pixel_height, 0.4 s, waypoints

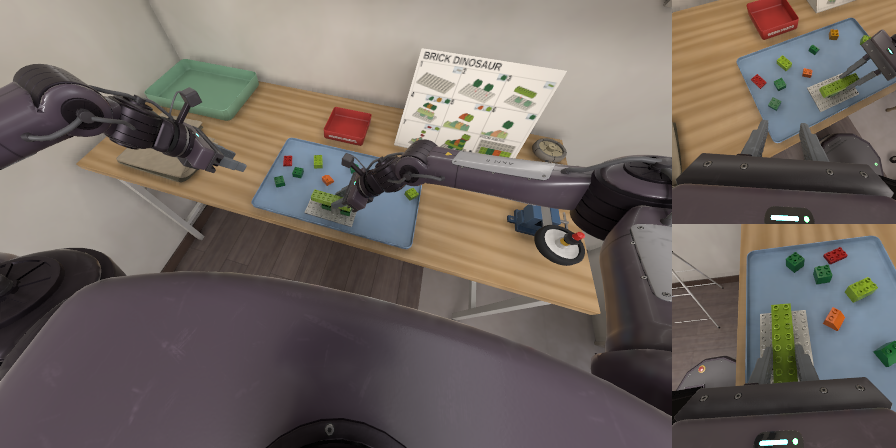R 6 569 382, -58 79 20, 32 0 95, 30. L -254 426 403, 43 82 38, 67 0 -74, 44. Camera 634, 0 89 46, 100 0 0

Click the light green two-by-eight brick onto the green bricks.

R337199061500500500470 L234160209
